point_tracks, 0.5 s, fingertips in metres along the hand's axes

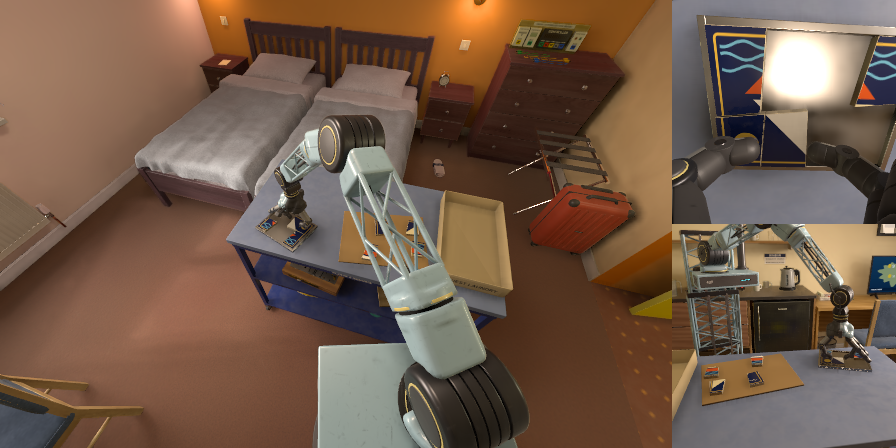R -181 -13 1203, -2 61 79, -81 -47 34, 49, tips 0 -37 159, 30 125 157, 0 35 161, -30 126 156. Base. Camera 1800, 0 -63 -78
0: (292.2, 202.3, 1.109)
1: (300.8, 223.8, 1.192)
2: (289.3, 216.7, 1.215)
3 thumb: (0.000, -0.037, 0.159)
4 index: (0.030, 0.125, 0.157)
5 middle: (0.000, 0.035, 0.161)
6 ring: (-0.030, 0.126, 0.156)
base: (0.000, 0.000, 0.000)

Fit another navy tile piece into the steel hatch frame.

0: (316.4, 200.4, 1.092)
1: (323.9, 221.7, 1.177)
2: (310.7, 215.8, 1.196)
3 thumb: (0.000, -0.037, 0.158)
6 ring: (-0.030, 0.125, 0.157)
